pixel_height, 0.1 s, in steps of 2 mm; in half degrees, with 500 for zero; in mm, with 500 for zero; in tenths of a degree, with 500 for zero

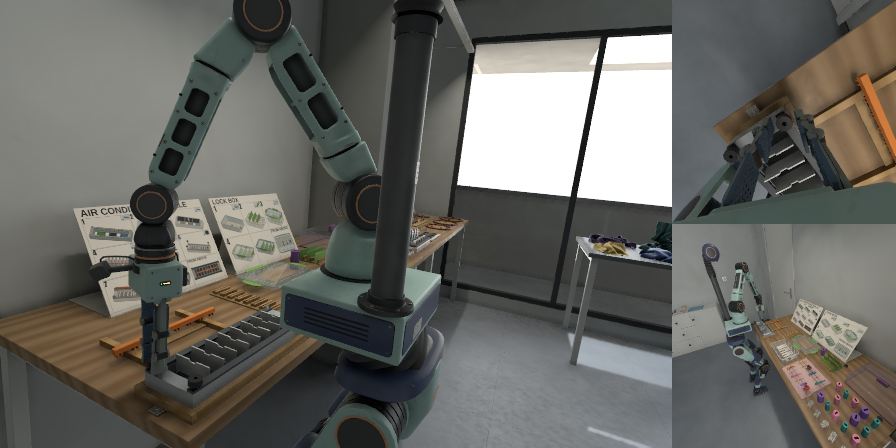R -299 378 624, -1 100 0, -70 -1 72, 36. Base. Camera 1211, 1 17 98, 100 -8 0

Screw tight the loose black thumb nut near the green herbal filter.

R153355416500459500500 B500500500
